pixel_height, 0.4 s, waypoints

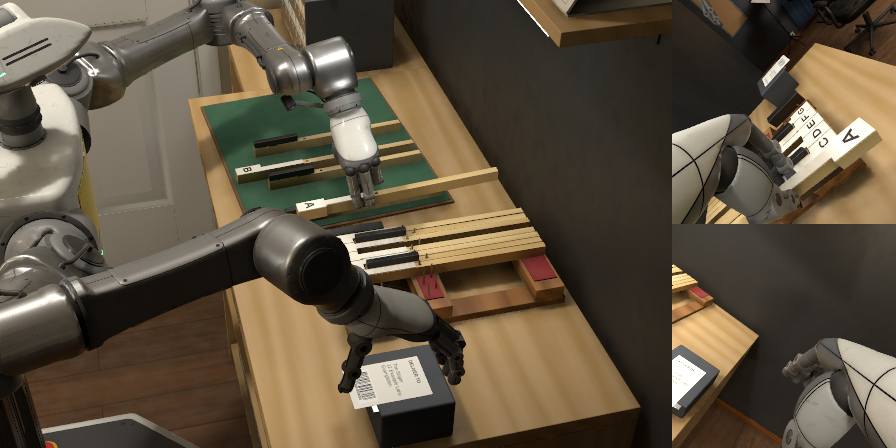R 62 865 807, 0 100 0, 97 0 23, 104, tips 9 -10 133, 25 112 135, 7 113 135, -11 113 131. L 33 1039 1372, 19 98 5, -26 0 97, 7, tips 16 -38 134, 26 -61 136, 7 -62 135, -11 -47 60. Base. Camera 1152, -1 63 78, 100 1 0

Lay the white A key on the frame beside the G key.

R395368287500500500500 L388229113500501497493t500483494i499510496m499508496r500500500 B500500500
